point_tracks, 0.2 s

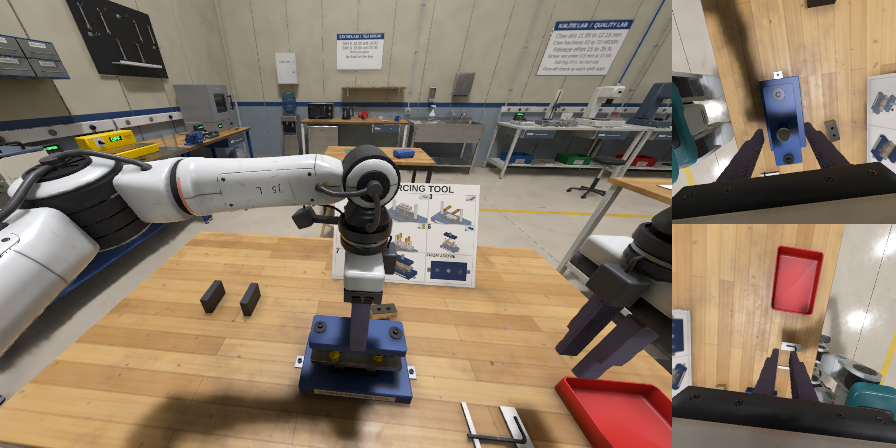R 339 188 313, 0 86 51, -9 51 -86, 20. L 39 167 391, 0 86 51, 9 -51 86, 74. Base. Camera 500, 0 -86 -51
0: (636.2, 298.6, 0.252)
1: (566.1, 343.8, 0.330)
2: (589.8, 372.9, 0.296)
10: (360.8, 266.5, 0.330)
11: (357.2, 297.5, 0.431)
12: (357.0, 345.3, 0.350)
base: (0.000, 0.000, 0.000)

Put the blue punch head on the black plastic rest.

0: (635.8, 298.5, 0.252)
1: (565.7, 343.7, 0.330)
2: (589.4, 372.8, 0.296)
10: (360.3, 278.4, 0.341)
11: (356.6, 305.7, 0.443)
12: (356.1, 353.9, 0.362)
